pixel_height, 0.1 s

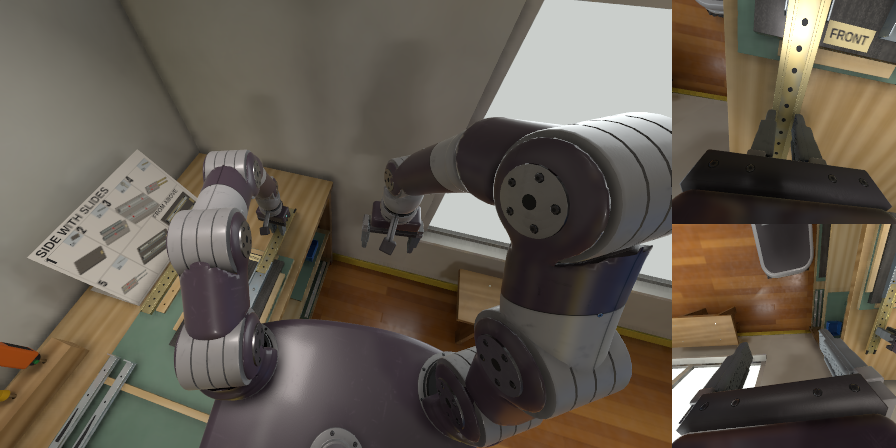R 120 556 318, 0 100 0, -99 0 15, 94. L -203 816 522, 0 100 1, -96 0 28, 25. Base. Camera 888, 0 83 56, 100 0 0

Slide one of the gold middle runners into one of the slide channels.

R386242332 L285214073510500496489 B500500500
